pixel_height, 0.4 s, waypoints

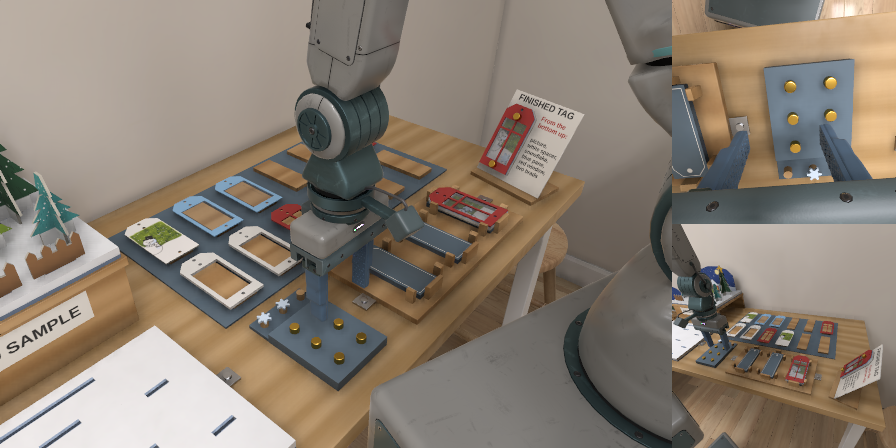R 8 441 482, 1 100 0, -66 1 -75, 64. Base. Camera 496, 0 58 82, 100 -1 0

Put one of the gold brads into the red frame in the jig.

R335297052500500500500 B500500500
